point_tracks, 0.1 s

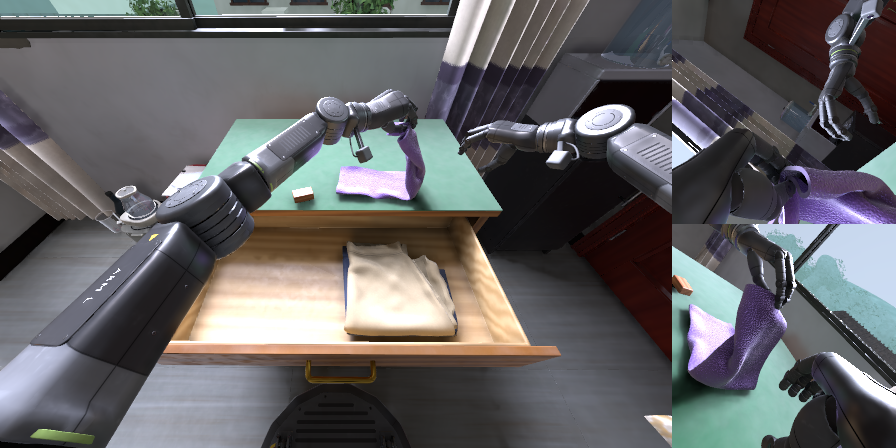R 362 -170 591, -21 33 92, -66 -75 11, 54, tips 15 13 124, 21 81 125, 4 81 125, -13 82 121, -27 84 110. L 179 -248 575, 58 5 81, -70 53 47, 0, tips 17 -46 122, 22 -60 127, 5 -57 126, -13 -50 122, -28 -51 109. Base. Head 0 39. Camera 631, 0 -65 -76
0: (515.9, 125.1, 0.481)
1: (482.6, 168.3, 0.587)
2: (462.3, 148.3, 0.595)
3: (0.015, 0.013, 0.124)
4: (0.021, 0.081, 0.125)
5: (0.004, 0.081, 0.125)
6: (-0.013, 0.082, 0.121)
7: (-0.027, 0.084, 0.110)
10: (386.5, 104.0, 0.478)
11: (401.5, 129.2, 0.580)
12: (408.2, 123.5, 0.571)
13: (0.017, -0.046, 0.122)
14: (0.022, -0.060, 0.127)
15: (0.005, -0.057, 0.126)
16: (-0.013, -0.050, 0.122)
17: (-0.028, -0.051, 0.109)
base: (0.000, 0.000, 0.000)
head: (0.000, 0.680)

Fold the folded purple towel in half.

0: (516.0, 125.1, 0.481)
1: (482.6, 168.3, 0.587)
2: (462.3, 148.4, 0.596)
6: (-0.013, 0.081, 0.121)
7: (-0.027, 0.083, 0.110)
10: (376.8, 106.1, 0.486)
11: (391.4, 132.8, 0.590)
12: (398.0, 127.5, 0.581)
13: (0.022, -0.081, 0.099)
14: (0.019, -0.031, 0.113)
15: (0.005, -0.043, 0.119)
17: (-0.027, -0.051, 0.109)
